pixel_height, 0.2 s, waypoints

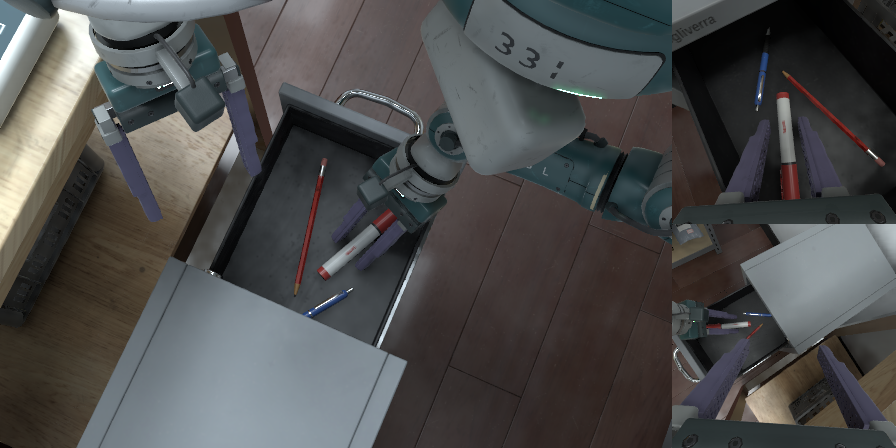R -120 655 170, 10 90 -43, -88 -12 -46, 80. L 11 937 165, -46 80 -39, -64 0 77, 32. Camera 965, -1 98 20, 100 1 0

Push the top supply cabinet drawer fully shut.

R200181310 L364234055495507509500
